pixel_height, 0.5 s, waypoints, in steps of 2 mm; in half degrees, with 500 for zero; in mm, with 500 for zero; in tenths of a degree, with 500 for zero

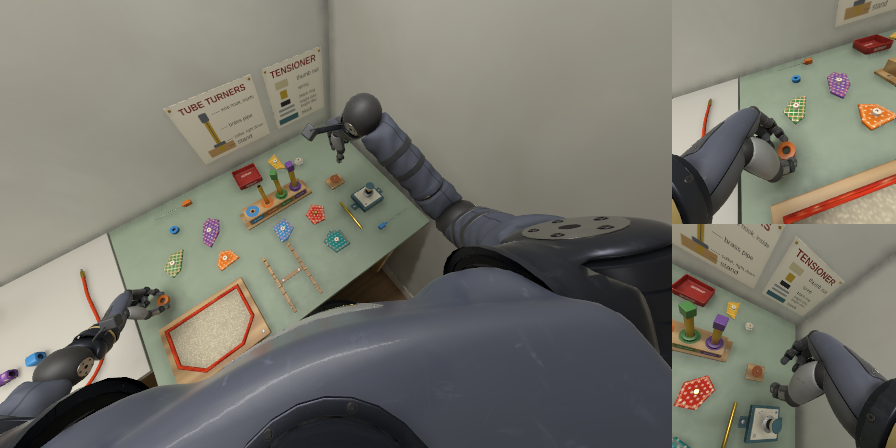R 1 485 459, 0 100 0, -33 0 94, 20, tips 15 23 124, 15 71 126, 6 43 74, -10 40 66, -22 39 59. L -493 663 80, 33 91 26, 62 0 -79, 15, tips 15 -25 124, 15 -66 125, 7 -44 67, -10 -40 60, -21 -40 54. Base. Camera 1498, 0 90 43, 100 0 0

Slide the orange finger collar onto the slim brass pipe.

R335151506t500500500i500500500m500500500r500500500l500500500 L158298423500500500485t500495499i500505499m500500500r500499499l500499499 B500500500
